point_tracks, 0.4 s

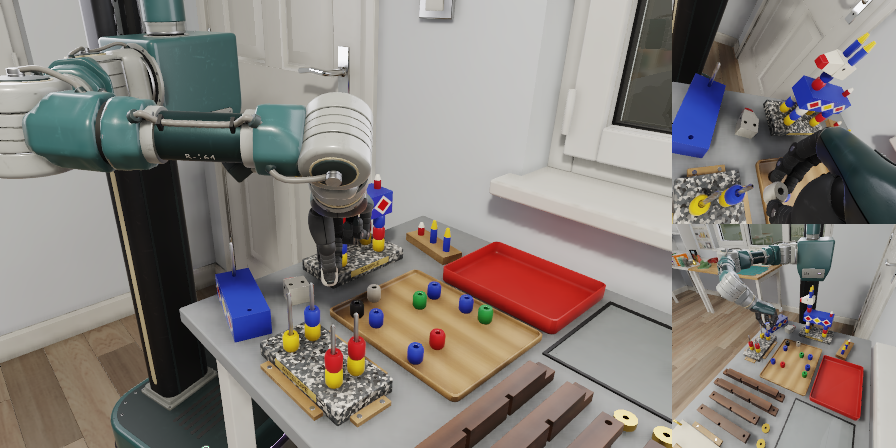R -8 57 661, 2 91 41, 2 -41 91, 13, tips 15 32 124, 24 62 125, 6 60 125, -10 42 57, -22 41 52. Camera 457, -1 -91 -41
0: (326.0, 179.4, 0.612)
1: (328.6, 273.1, 0.646)
2: (329.3, 260.6, 0.676)
3: (0.015, 0.032, 0.124)
4: (0.024, 0.062, 0.125)
5: (0.006, 0.060, 0.125)
6: (-0.010, 0.042, 0.057)
7: (-0.022, 0.041, 0.052)

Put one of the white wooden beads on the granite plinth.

0: (303.6, 167.3, 0.604)
1: (307.2, 260.0, 0.645)
2: (307.9, 252.6, 0.663)
3: (0.015, 0.044, 0.121)
4: (0.023, 0.055, 0.123)
5: (0.006, 0.054, 0.123)
6: (-0.011, 0.042, 0.056)
7: (-0.022, 0.042, 0.051)
